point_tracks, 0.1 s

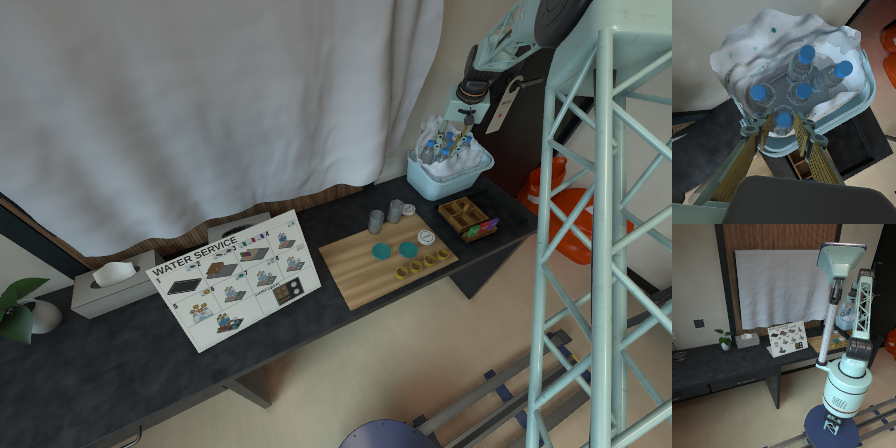R 436 -299 1041, 5 45 89, 98 16 -14, 44. Base. Camera 820, 0 -65 -76
0: (455.9, 123.3, 0.934)
1: (436.8, 146.3, 1.046)
2: (453.5, 148.3, 1.037)
base: (0.000, 0.000, 0.000)

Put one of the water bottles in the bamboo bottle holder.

0: (455.9, 123.3, 0.934)
1: (439.3, 146.6, 1.044)
2: (451.0, 148.0, 1.038)
